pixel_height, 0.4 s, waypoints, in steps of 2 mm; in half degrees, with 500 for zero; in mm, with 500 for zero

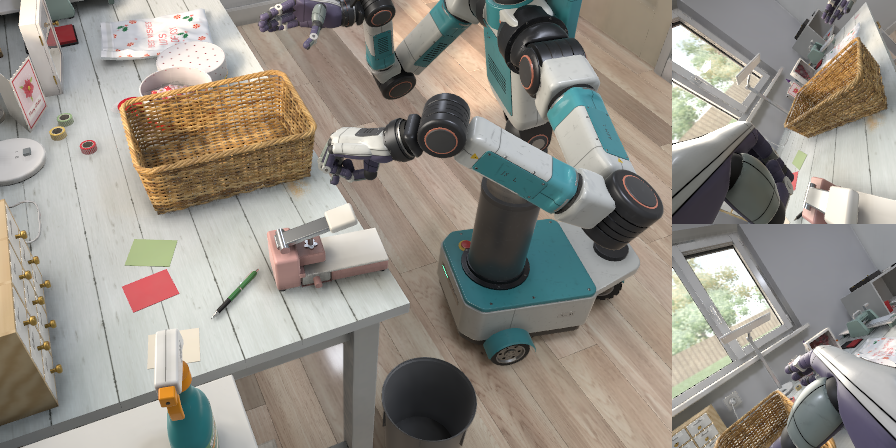R -112 682 1269, -55 21 -81, -83 -22 51, 93, tips 15 -10 122, 21 103 119, 4 105 123, -13 105 119, -28 101 98. L -8 719 833, -40 91 -8, 82 32 -46, 0, tips 22 -45 80, 18 -50 119, 6 -37 87, -9 -32 79, -19 -32 71. Camera 1670, -1 70 71, 100 1 0

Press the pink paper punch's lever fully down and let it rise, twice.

R284030494 L335182472502502498500t499500500i500501500m500500500r500500499l500500500
